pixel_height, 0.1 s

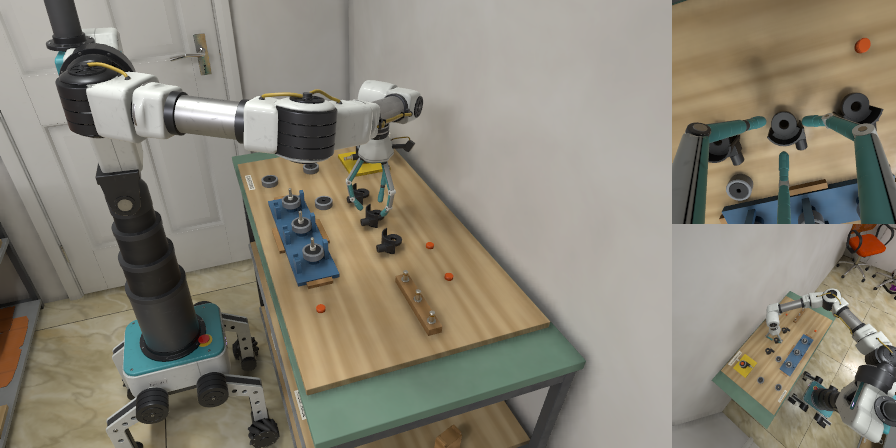R 81 713 1065, 0 100 0, -46 0 -89, 59, tips 0 -36 199, 31 18 199, -31 18 199. Base. Camera 782, -2 59 81, 100 3 0

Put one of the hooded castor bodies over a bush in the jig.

R373210051500500500501t500500500i501501500m499500500
